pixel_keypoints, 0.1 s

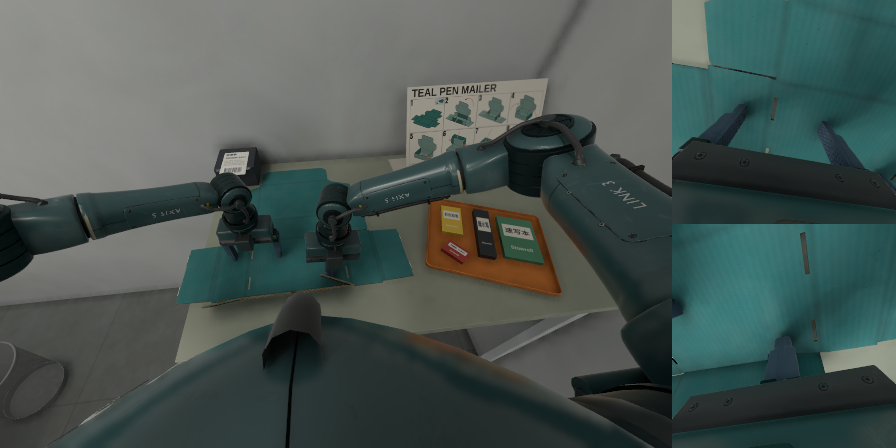R -14 113 597, -6 70 71, 99 -5 13, 0. L -199 76 637, 0 64 77, 100 -7 6, 100. Base. Head -7 50. Camera 549, 0 -65 -76

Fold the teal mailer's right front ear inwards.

R497514509490564510501563511 L409505516446547515395552510
